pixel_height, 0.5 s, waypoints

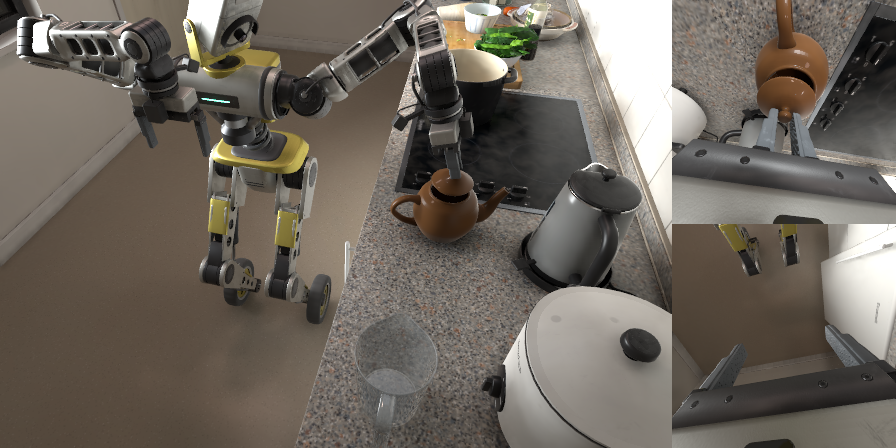R -320 505 731, 0 100 0, 97 0 -25, 110. L 239 543 698, 32 94 -10, 29 0 96, 18. Camera 721, 0 71 71, 100 1 0

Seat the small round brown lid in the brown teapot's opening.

R178144216 L453174159500500500482
